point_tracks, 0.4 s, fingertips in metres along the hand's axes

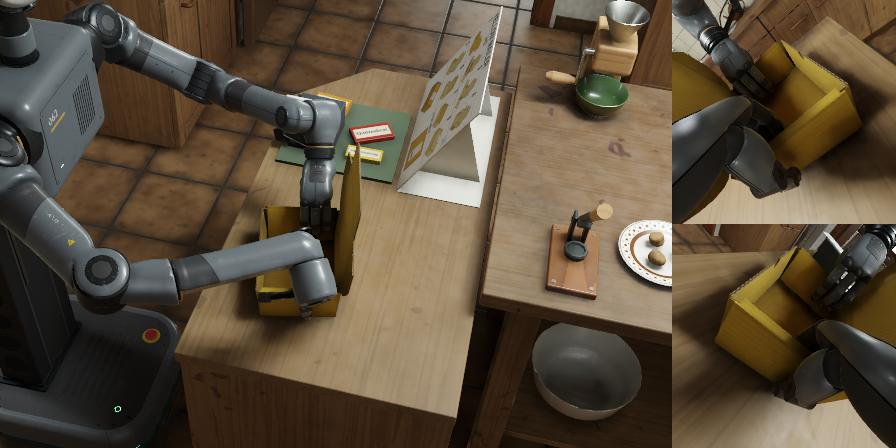R -57 171 1730, -1 72 69, 1 -69 72, 14, tips 17 38 123, 26 70 123, 6 68 124, -14 68 121. L -52 -9 1870, 0 73 69, 2 -69 73, 34, tips 17 -24 123, 26 -74 125, 6 -75 124, -15 -71 121. Base. Camera 2179, 4 -70 -72
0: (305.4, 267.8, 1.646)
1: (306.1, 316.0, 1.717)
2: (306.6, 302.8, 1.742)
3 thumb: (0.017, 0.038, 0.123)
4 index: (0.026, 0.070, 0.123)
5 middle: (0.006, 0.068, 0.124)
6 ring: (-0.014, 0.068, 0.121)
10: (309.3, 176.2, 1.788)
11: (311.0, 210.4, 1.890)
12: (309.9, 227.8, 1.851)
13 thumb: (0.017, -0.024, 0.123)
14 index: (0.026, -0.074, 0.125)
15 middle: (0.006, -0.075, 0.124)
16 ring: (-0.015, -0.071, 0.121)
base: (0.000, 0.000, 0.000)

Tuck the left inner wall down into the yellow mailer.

0: (306.0, 268.1, 1.648)
1: (306.7, 313.5, 1.724)
2: (307.0, 305.8, 1.738)
3 thumb: (0.018, 0.044, 0.122)
4 index: (0.026, 0.069, 0.124)
5 middle: (0.006, 0.067, 0.124)
6 ring: (-0.014, 0.067, 0.121)
10: (310.2, 176.9, 1.789)
11: (311.8, 212.4, 1.888)
12: (310.9, 226.5, 1.857)
13 thumb: (0.017, -0.030, 0.122)
14 index: (0.026, -0.068, 0.124)
15 middle: (0.006, -0.070, 0.124)
16 ring: (-0.015, -0.069, 0.121)
